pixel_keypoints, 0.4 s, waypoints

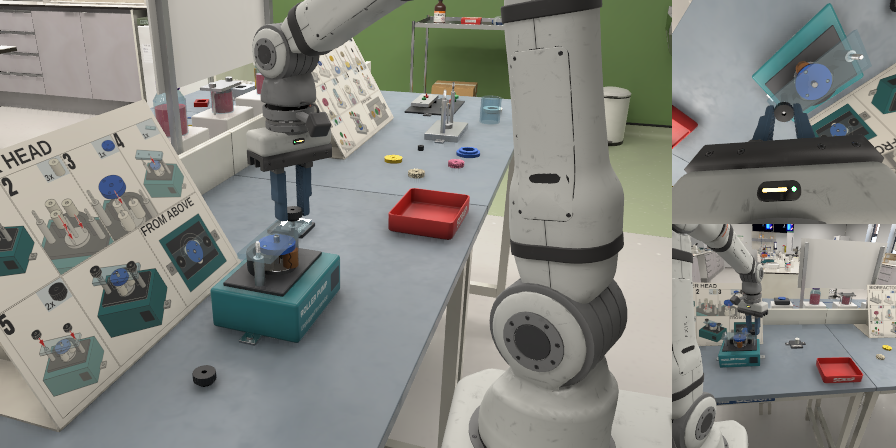R -63 -22 944, 1 92 40, -82 23 -52, 26. Camera 484, -1 -92 -39

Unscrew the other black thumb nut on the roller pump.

R452355500473469504437483496
